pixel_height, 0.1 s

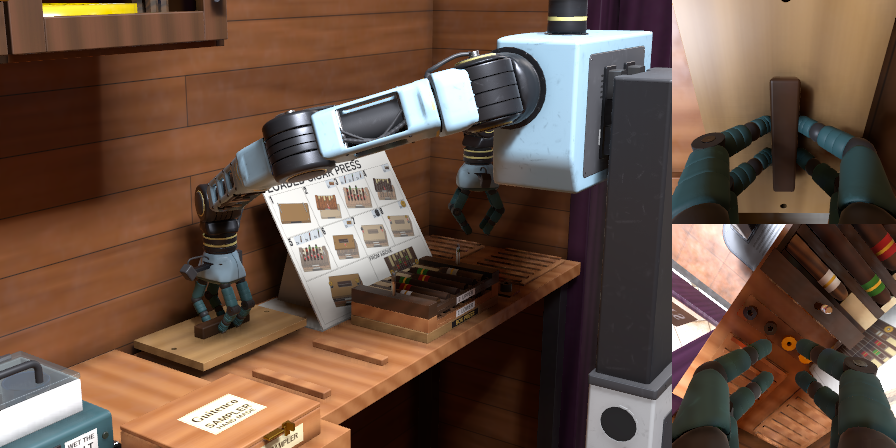R 286 486 1848, 0 100 -1, -100 0 -7, 22, tips 19 -19 130, 19 19 130, -19 19 130, -19 -19 130. L -206 581 1553, 0 100 0, -80 0 61, 17, tips 19 17 128, 19 -16 128, -19 -16 128, -19 17 129. Base. Camera 617, 0 25 97, 100 1 0

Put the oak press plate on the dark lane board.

R481229121501474500509t500495501i500504502m500504502r500495502 L234302078500500500485t500478488i500535478m500534478r500464478 B500500500
